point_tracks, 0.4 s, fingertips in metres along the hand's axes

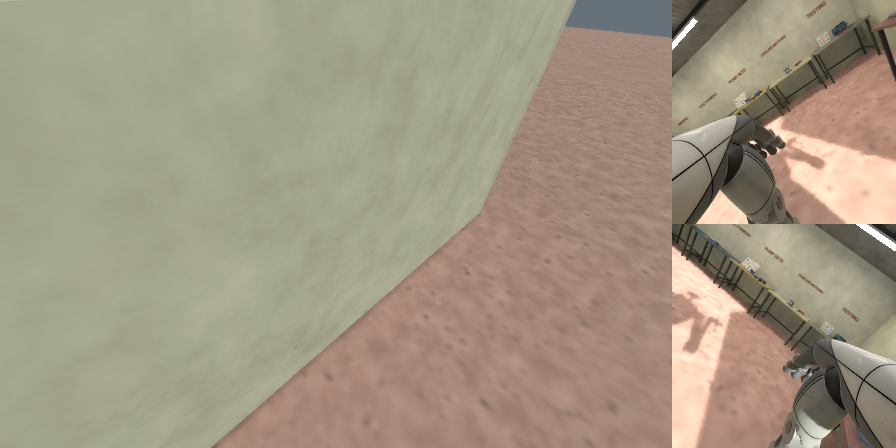R -1232 -33 2000, 16 57 81, 58 -72 39, 104, tips 9 -10 133, 25 112 135, 7 113 135, -11 113 131. L -1663 -250 2240, 16 57 80, -58 71 -39, 104, tips 9 10 133, 25 -112 135, 6 -113 135, -11 -113 131. Base. Camera 1544, -1 -73 -68
0: (150.9, 208.1, 1.904)
1: (155.3, 224.5, 1.976)
2: (169.5, 212.3, 2.024)
3 thumb: (0.009, -0.010, 0.133)
4 index: (0.025, 0.112, 0.135)
5 middle: (0.007, 0.113, 0.135)
6 ring: (-0.011, 0.113, 0.131)
10: (115.2, 181.4, 2.143)
11: (120.2, 197.0, 2.216)
12: (133.7, 186.6, 2.264)
13 thumb: (0.009, 0.010, 0.133)
14 index: (0.025, -0.112, 0.135)
15 middle: (0.006, -0.113, 0.135)
16 ring: (-0.011, -0.113, 0.131)
base: (0.000, 0.000, 0.000)

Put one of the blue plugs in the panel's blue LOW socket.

0: (150.9, 208.1, 1.903)
1: (155.3, 224.6, 1.976)
2: (169.5, 212.3, 2.024)
10: (115.1, 181.4, 2.142)
11: (120.2, 197.0, 2.215)
12: (133.7, 186.6, 2.263)
base: (0.011, 0.004, -0.005)
